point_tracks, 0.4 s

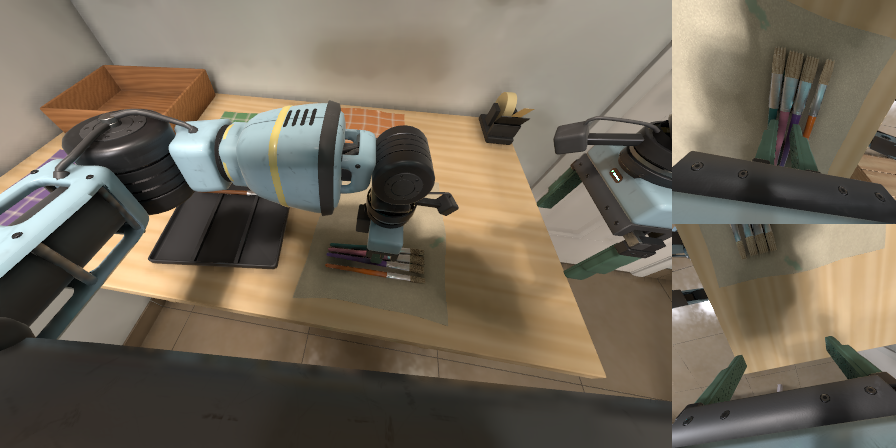R 323 13 339, 0 57 82, 18 -81 57, 110. L 79 52 454, 0 58 81, -18 80 -57, 18. Base. Head 5 55. Camera 428, 0 -57 -82
0: (654.2, 167.5, 0.241)
1: (580.2, 274.3, 0.303)
2: (546.7, 197.8, 0.376)
10: (387.2, 211.0, 0.357)
11: (375.4, 259.1, 0.444)
12: (377.1, 241.9, 0.465)
base: (0.000, 0.000, 0.000)
head: (0.087, 0.961)

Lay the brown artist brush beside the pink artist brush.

0: (654.4, 167.4, 0.241)
1: (580.2, 274.3, 0.302)
2: (546.7, 197.8, 0.376)
10: (388.6, 205.9, 0.348)
11: (376.3, 256.0, 0.434)
12: (378.0, 238.6, 0.456)
